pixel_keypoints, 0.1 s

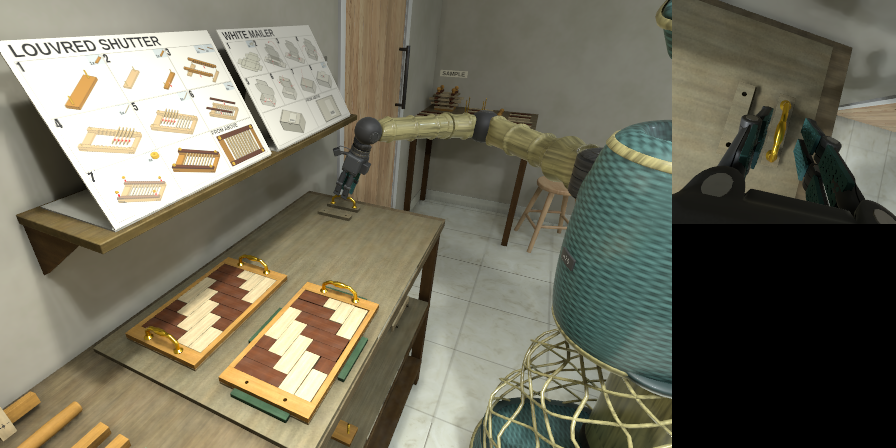R 30 -120 1390, -31 75 58, 45 -42 79, 40. Camera 634, 0 -88 -47

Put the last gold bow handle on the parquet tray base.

R519405500
